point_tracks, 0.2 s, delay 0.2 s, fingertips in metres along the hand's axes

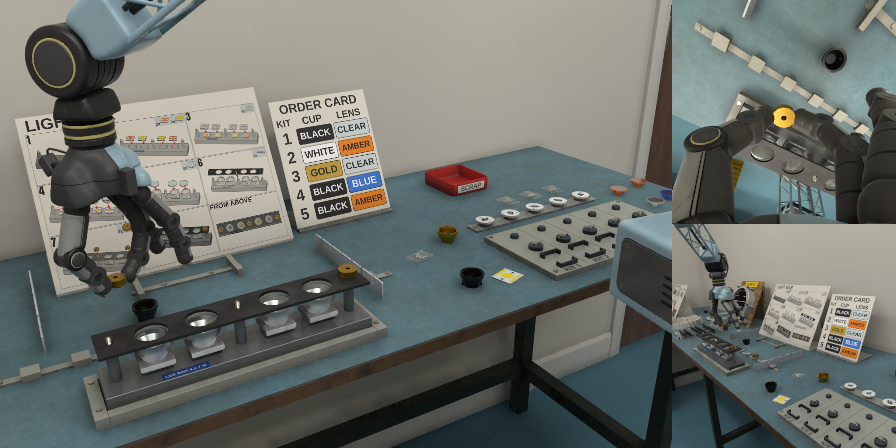R -290 64 863, 3 92 38, 55 -34 76, 19, tips 0 -23 175, 30 98 175, 0 20 177, -30 94 176. Base. Camera 1308, -4 -92 -39
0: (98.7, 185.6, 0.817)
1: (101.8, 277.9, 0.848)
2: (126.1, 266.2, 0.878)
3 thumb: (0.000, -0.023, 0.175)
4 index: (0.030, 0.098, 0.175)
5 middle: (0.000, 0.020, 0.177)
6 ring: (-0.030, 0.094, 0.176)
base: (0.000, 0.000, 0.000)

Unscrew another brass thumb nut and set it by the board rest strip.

0: (101.7, 193.7, 0.830)
1: (107.2, 280.7, 0.870)
2: (126.0, 275.9, 0.882)
3 thumb: (0.000, -0.011, 0.171)
5 middle: (0.000, 0.002, 0.170)
